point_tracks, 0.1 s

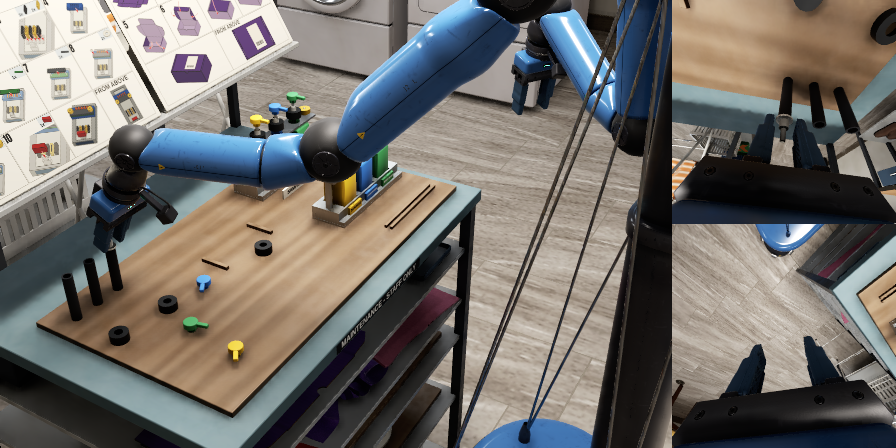R 410 -253 1819, -3 75 66, -92 24 -32, 53. L -396 24 1507, -35 64 68, -53 46 -71, 28. Base. Camera 941, -3 -84 -54
0: (540.0, 52.8, 1.740)
1: (544.0, 99.7, 1.831)
2: (514.7, 106.5, 1.808)
10: (120.6, 191.1, 1.425)
11: (98.6, 243.5, 1.491)
12: (118.2, 230.5, 1.524)
base: (0.000, 0.000, 0.000)

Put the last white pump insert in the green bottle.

10: (120.4, 191.2, 1.426)
11: (103.2, 241.0, 1.498)
12: (114.6, 233.3, 1.518)
